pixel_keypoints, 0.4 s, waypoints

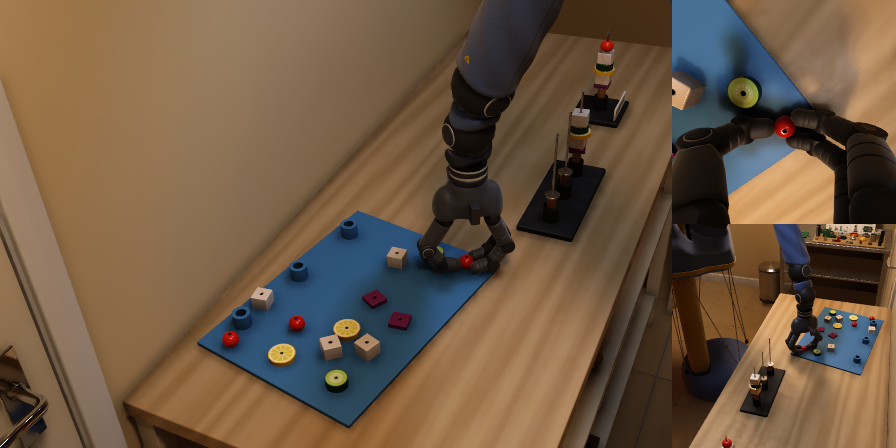R 217 72 1396, 8 81 58, 99 -14 7, 14, tips 0 -22 158, 15 17 160, -15 13 160. Base. Camera 897, -8 -81 -58

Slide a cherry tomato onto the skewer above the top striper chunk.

R629473499622562499634559499t500502499i500498499m500498499 B500500500
